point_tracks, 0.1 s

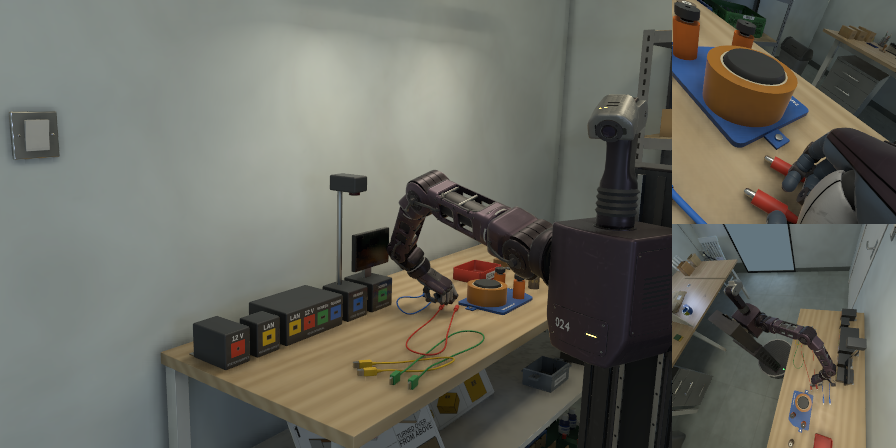R 283 217 1788, 9 88 47, 94 7 -32, 9, tips 14 24 91, 15 55 92, 5 37 63, -8 34 56, -17 33 50. Base. Camera 574, 1 -98 -20
0: (438.9, 265.6, 1.732)
1: (434.2, 302.7, 1.793)
2: (445.0, 303.9, 1.784)
3: (0.014, 0.024, 0.091)
4: (0.015, 0.055, 0.092)
5: (0.005, 0.037, 0.063)
6: (-0.008, 0.034, 0.056)
7: (-0.017, 0.033, 0.050)
base: (0.000, 0.000, 0.000)

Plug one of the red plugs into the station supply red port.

0: (438.8, 270.6, 1.736)
1: (434.0, 307.2, 1.797)
2: (444.9, 308.5, 1.788)
4: (0.015, 0.055, 0.091)
7: (-0.018, 0.033, 0.050)
